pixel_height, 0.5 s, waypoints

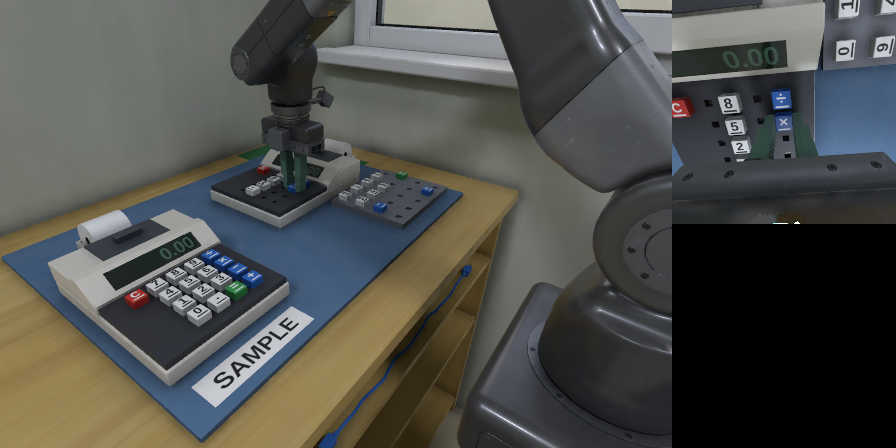R -75 317 698, 0 100 0, 81 0 -59, 19. Base. Camera 377, 1 50 86, 100 -1 0

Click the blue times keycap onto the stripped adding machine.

R294182061500500500515 B500500500
